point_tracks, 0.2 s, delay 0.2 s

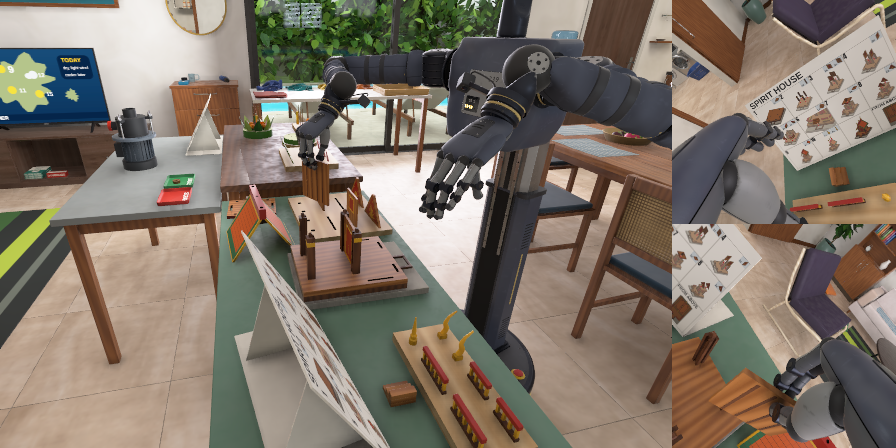R -58 -161 1057, -5 91 42, -74 25 -63, 1, tips 15 38 124, 24 53 125, 6 53 125, -10 43 56, -22 42 51. L 193 -40 645, -1 90 44, 85 -23 47, 96, tips 15 12 123, 21 -106 124, 4 -106 125, -13 -107 122, -28 -104 102. Base. Camera 632, 1 -90 -44
0: (314.6, 117.4, 1.006)
1: (316.5, 162.4, 1.063)
2: (310.5, 163.6, 1.050)
3: (0.015, 0.038, 0.124)
4: (0.024, 0.053, 0.125)
5: (0.006, 0.053, 0.125)
6: (-0.010, 0.043, 0.056)
7: (-0.022, 0.042, 0.051)
10: (464.0, 125.0, 0.592)
11: (476.8, 192.1, 0.673)
12: (426.4, 206.0, 0.618)
13: (0.015, 0.012, 0.123)
14: (0.021, -0.106, 0.124)
15: (0.004, -0.106, 0.125)
16: (-0.013, -0.107, 0.122)
17: (-0.028, -0.104, 0.102)
base: (0.000, 0.000, 0.000)

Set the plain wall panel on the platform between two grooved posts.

0: (310.7, 120.5, 0.961)
1: (313.0, 167.6, 1.016)
2: (305.7, 168.1, 1.008)
3: (0.017, 0.056, 0.116)
4: (0.022, 0.045, 0.122)
5: (0.006, 0.045, 0.120)
6: (-0.010, 0.042, 0.056)
7: (-0.021, 0.041, 0.051)
10: (464.1, 125.3, 0.592)
11: (476.9, 192.4, 0.673)
12: (426.5, 206.3, 0.618)
